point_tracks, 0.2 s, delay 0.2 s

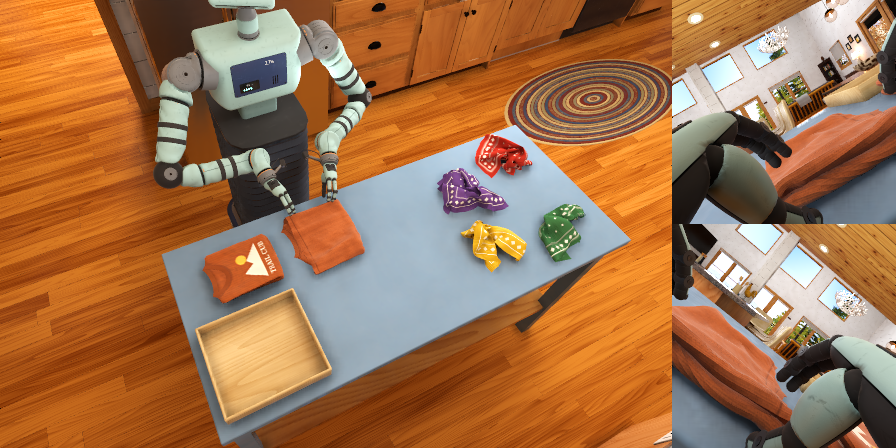R -157 -50 1509, 38 83 41, 36 28 -89, 50, tips 12 8 104, 18 71 105, 3 71 105. L -31 -95 1544, -12 96 26, -35 -29 89, 51, tips 13 -8 104, 18 -71 105, 3 -71 105. Base. Camera 2098, 3 -57 -82
0: (272.9, 177.3, 1.459)
1: (285.8, 205.7, 1.540)
2: (291.4, 210.9, 1.478)
3: (0.012, 0.008, 0.104)
4: (0.018, 0.071, 0.105)
5: (0.003, 0.071, 0.105)
10: (330.1, 161.1, 1.513)
11: (322.7, 193.3, 1.576)
12: (329.4, 198.1, 1.513)
13: (0.013, -0.008, 0.104)
14: (0.018, -0.071, 0.105)
15: (0.003, -0.071, 0.105)
base: (0.000, 0.000, 0.000)

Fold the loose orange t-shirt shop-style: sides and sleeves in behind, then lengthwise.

0: (272.1, 176.0, 1.456)
1: (285.1, 204.5, 1.537)
2: (290.7, 209.6, 1.475)
3: (0.012, 0.007, 0.104)
5: (0.003, 0.071, 0.106)
10: (330.2, 159.7, 1.507)
11: (322.7, 192.0, 1.570)
12: (329.5, 196.8, 1.507)
